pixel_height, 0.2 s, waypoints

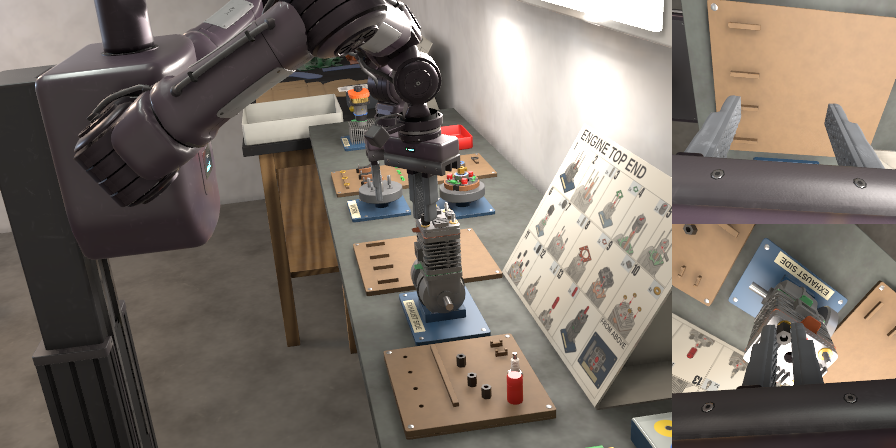R 92 438 1098, 0 100 0, -71 0 70, 11. L 69 501 1372, 0 100 0, 100 0 9, 69. Base. Camera 630, -4 38 93, 99 11 0

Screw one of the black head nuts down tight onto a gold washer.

R424210192500530500515 L399190128500500500500 B500500500
